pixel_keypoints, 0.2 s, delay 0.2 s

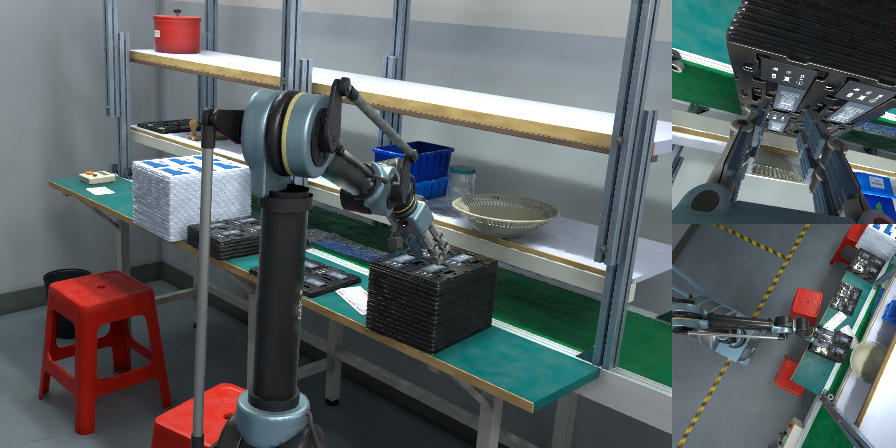R 208 55 1811, 42 58 70, -74 -22 63, 41. Camera 758, 5 -96 -28

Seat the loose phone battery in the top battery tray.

R565447474603506468566490482
